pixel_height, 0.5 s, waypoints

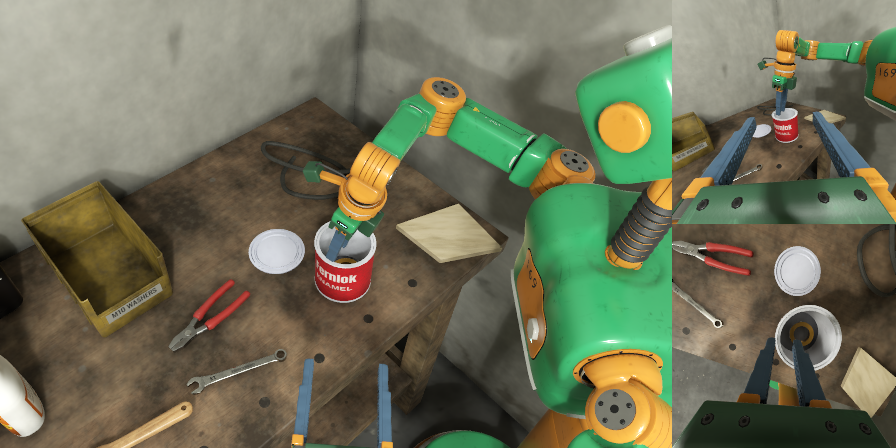R 27 755 585, -19 97 14, 53 -2 85, 24. L 32 650 308, 6 7 100, 100 1 -6, 80. Camera 905, 2 76 64, 100 -3 0

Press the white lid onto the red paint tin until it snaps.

R330260113501505503500 L345372255500500500500
